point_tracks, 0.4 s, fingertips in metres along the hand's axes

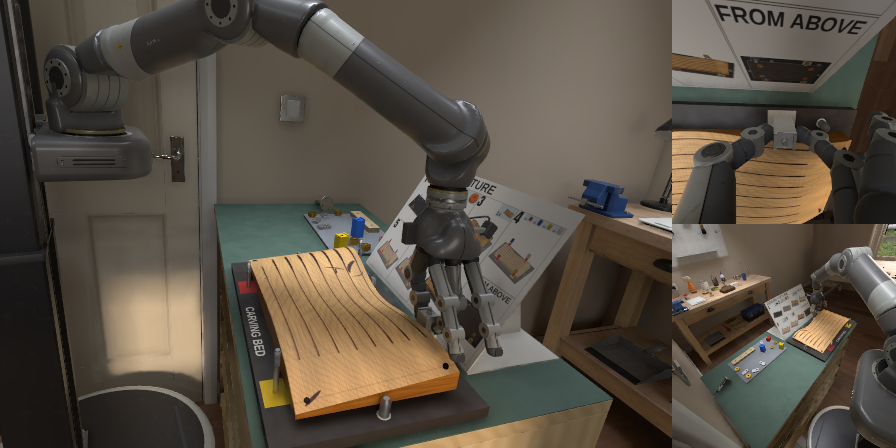R 152 144 645, -7 97 24, 33 25 -91, 26, tips 0 -25 175, 30 112 167, 0 24 178, -30 112 167. Base. Camera 407, 9 -94 -32
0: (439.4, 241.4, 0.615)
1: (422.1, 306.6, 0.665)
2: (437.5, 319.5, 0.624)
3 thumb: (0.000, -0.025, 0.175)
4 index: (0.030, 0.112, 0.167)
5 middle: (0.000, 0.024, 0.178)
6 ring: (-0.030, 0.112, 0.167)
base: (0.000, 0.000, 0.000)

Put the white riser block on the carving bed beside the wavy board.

0: (438.2, 246.7, 0.618)
1: (423.6, 313.3, 0.661)
2: (433.9, 322.2, 0.633)
3 thumb: (0.000, -0.023, 0.175)
5 middle: (0.000, 0.020, 0.177)
